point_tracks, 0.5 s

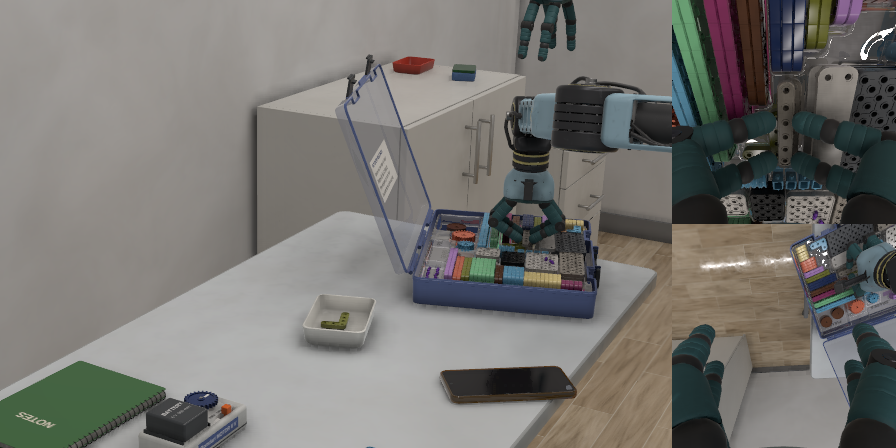R 374 -312 1980, -2 95 32, -54 26 -80, 112, tips 19 -66 131, 19 66 131, -19 66 131, -19 -66 131. L 321 34 1897, -1 95 31, 98 7 -18, 10, tips 19 13 110, 19 -13 109, -19 -13 109, -19 13 109. Camera 1413, 2 -95 -32
0: (552.0, -22.7, 1.942)
1: (560.8, 41.5, 2.033)
2: (531.5, 51.4, 1.927)
3: (0.019, -0.066, 0.131)
4: (0.019, 0.066, 0.131)
5: (-0.019, 0.066, 0.131)
6: (-0.019, -0.066, 0.131)
10: (528.7, 174.8, 1.860)
11: (533.4, 243.7, 1.895)
12: (515.2, 242.4, 1.900)
13: (0.019, 0.013, 0.110)
14: (0.019, -0.013, 0.109)
15: (-0.019, -0.013, 0.109)
16: (-0.019, 0.013, 0.109)

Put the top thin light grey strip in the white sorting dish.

0: (552.1, -22.8, 1.942)
1: (560.9, 41.5, 2.033)
2: (531.7, 51.4, 1.927)
10: (528.8, 174.9, 1.860)
11: (530.3, 243.6, 1.896)
12: (518.4, 242.7, 1.899)
13: (0.019, 0.006, 0.107)
14: (0.019, -0.006, 0.107)
15: (-0.019, -0.005, 0.107)
16: (-0.019, 0.005, 0.107)
